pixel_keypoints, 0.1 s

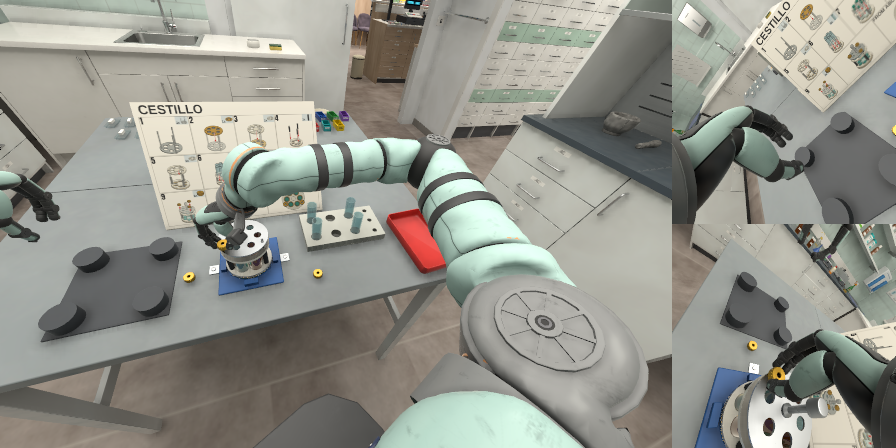R -225 38 465, -9 69 72, -97 -24 11, 15, tips 13 26 104, 20 52 106, 5 54 105. L -443 1 351, -10 70 71, 30 70 -65, 29, tips 12 -19 104, 20 -61 105, 5 -61 105. Base. Camera 495, 9 -69 -71

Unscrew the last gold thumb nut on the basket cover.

R368456504392526509381527495t500510497i499493498m500496498 L130389501194520496213482504t500500500i500499500m500501500 B500500500
